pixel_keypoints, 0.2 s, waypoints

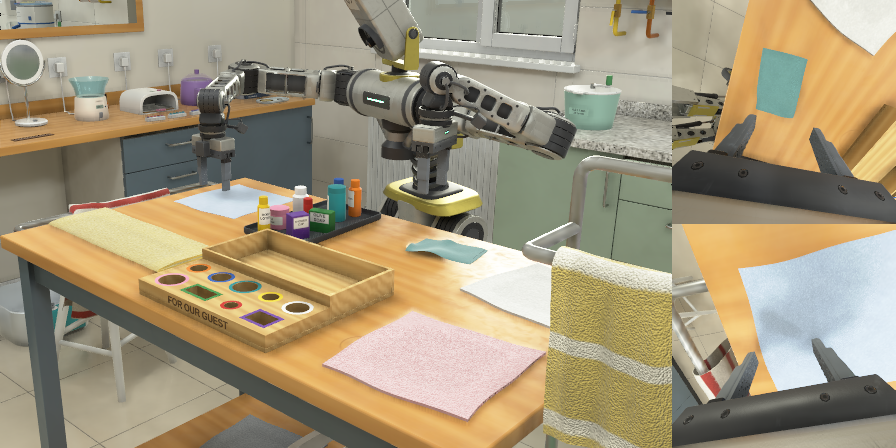R -309 -105 2007, -1 95 31, 76 20 -61, 75. L 194 -82 1583, -1 95 31, -53 25 -81, 75. Base. Camera 553, 1 -95 -31

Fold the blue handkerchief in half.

R377376502366440502391450502 L598350500 B500500500
